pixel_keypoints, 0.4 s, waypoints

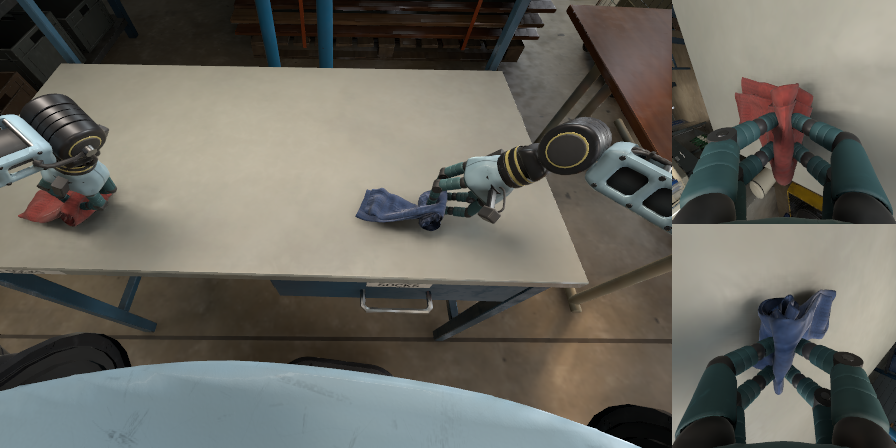R 198 -50 572, -52 24 82, -78 -53 -34, 9, tips 18 -13 129, 19 13 129, -19 5 132, -19 -16 131. L -495 -57 577, -55 34 76, 82 39 42, 8, tips 18 12 129, 19 -12 130, -19 -13 130, -19 14 129. Base. Head 7 60. Camera 1346, 0 -50 -87

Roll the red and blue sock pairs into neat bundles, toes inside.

R675457544616487531605472520t500487502i500511502m500512499r500494500 L274436550276476534256465524t500513502i500489501m500491500r500510501 B500500500
